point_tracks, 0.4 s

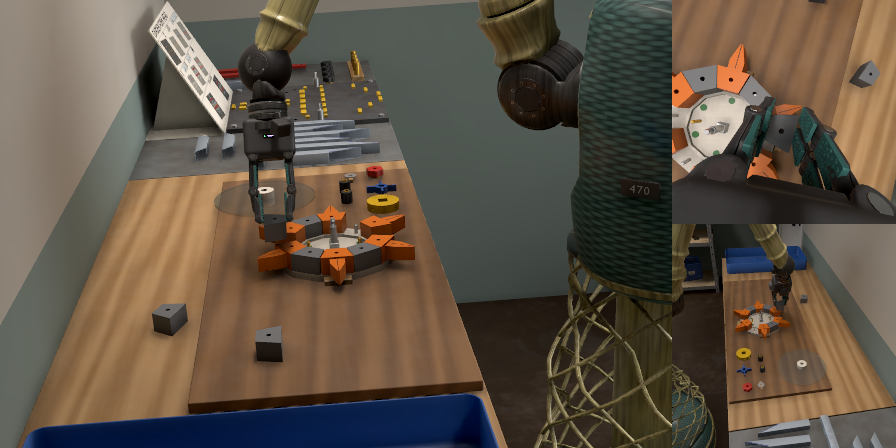R -99 -21 1688, 6 100 -3, -100 6 -3, 34. Camera 704, -6 -93 -36
0: (268.4, 135.4, 1.692)
1: (289.9, 209.0, 1.689)
2: (256.3, 211.1, 1.687)

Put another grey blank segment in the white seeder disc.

0: (271.9, 133.4, 1.720)
1: (290.3, 205.9, 1.718)
2: (263.1, 207.7, 1.717)
